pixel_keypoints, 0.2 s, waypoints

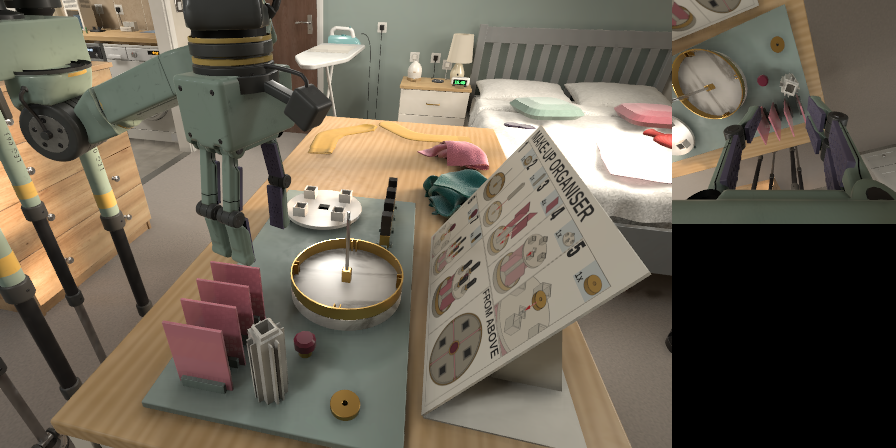R -80 2 380, 1 86 51, -52 44 -73, 57. Base. Camera 458, 1 -85 -52

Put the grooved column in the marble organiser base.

R407380535449524520392574539
